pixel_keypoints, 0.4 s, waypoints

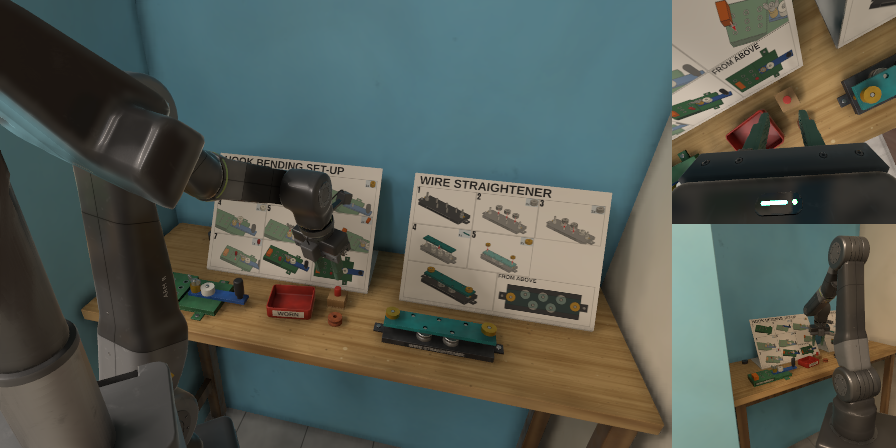R -15 99 935, 16 71 69, 80 32 -51, 40. Base. Camera 659, 1 -87 -50

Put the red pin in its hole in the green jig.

R486516508485563508507580508 B500500500
